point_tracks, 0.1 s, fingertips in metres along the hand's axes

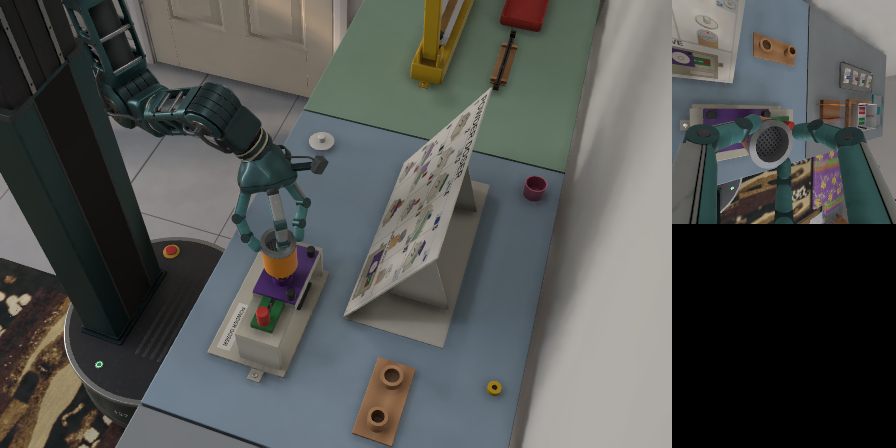R -92 28 1157, 16 94 28, -71 31 -63, 49, tips 0 -39 152, 17 10 147, -35 20 152. Base. Camera 1159, 0 -62 -78
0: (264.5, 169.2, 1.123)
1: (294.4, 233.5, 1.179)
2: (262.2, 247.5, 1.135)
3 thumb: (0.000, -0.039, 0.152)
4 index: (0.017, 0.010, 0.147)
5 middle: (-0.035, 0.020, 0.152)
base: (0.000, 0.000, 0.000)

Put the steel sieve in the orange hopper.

0: (264.4, 169.2, 1.122)
1: (294.4, 233.6, 1.178)
2: (261.9, 247.6, 1.134)
3 thumb: (0.000, -0.040, 0.152)
5 middle: (-0.036, 0.020, 0.152)
